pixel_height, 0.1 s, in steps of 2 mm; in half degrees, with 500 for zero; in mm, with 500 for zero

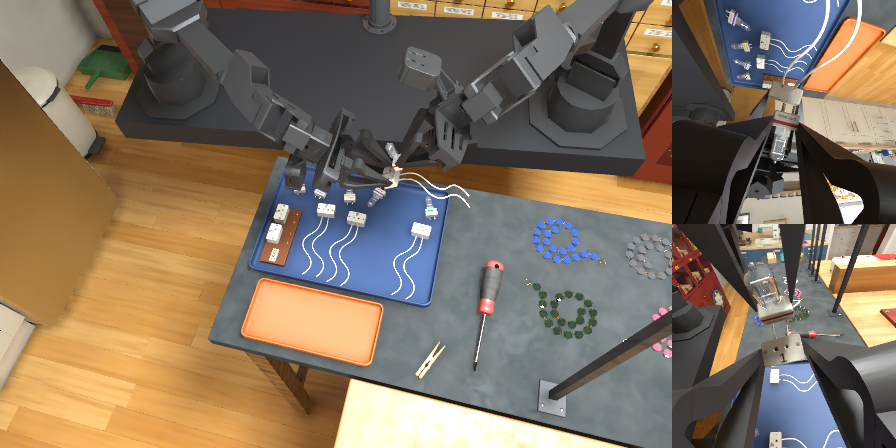R 31 663 455, 84 48 -25, -18 -19 -96, 34. L 56 615 455, -67 74 -2, -19 -20 -96, 22. Camera 1746, -6 87 49, 100 7 0

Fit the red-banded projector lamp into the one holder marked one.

R384173542500500500490 L392154562497501502490
